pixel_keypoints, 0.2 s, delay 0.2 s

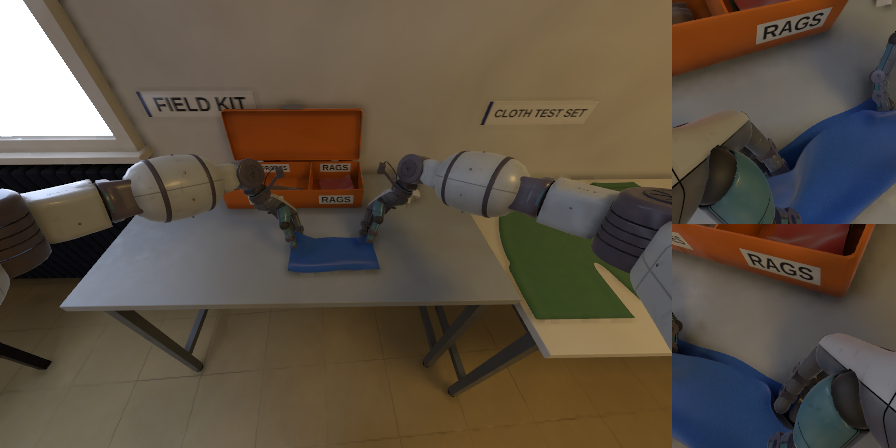R 102 40 784, -37 93 -4, -21 -4 98, 22, tips 21 37 153, 30 79 155, 6 79 154. L -126 57 766, 37 93 -5, -22 3 -98, 22, tips 21 -37 153, 30 -79 155, 6 -79 154. Base. Head 0 45. Camera 1447, 0 -71 -71

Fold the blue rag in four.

R544463504533515498527513510t500500500i500500500m500501500 L446470504456523498462521510t500501500i500500500m500499500 B500500500
